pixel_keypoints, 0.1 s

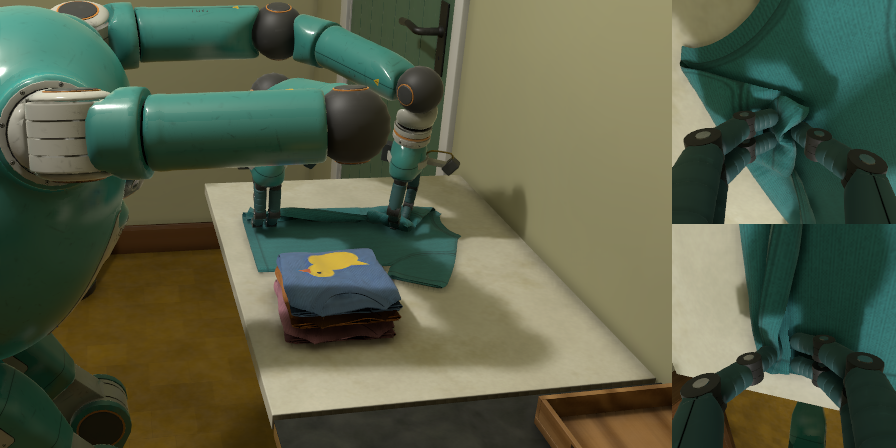R -124 -18 1509, -13 72 68, 20 69 -70, 11, tips 0 -15 145, 12 14 146, -12 13 146. L 102 -13 1525, -11 82 56, -29 51 -81, 11, tips 0 15 145, 12 -13 146, -12 -13 146. Base. Camera 1418, 6 -91 -41

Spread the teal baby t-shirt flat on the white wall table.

R429390507423473501427495493t500493501i500506501m500506501 L567391503555497493562480500t500506501i500494501m500494501 B500500500
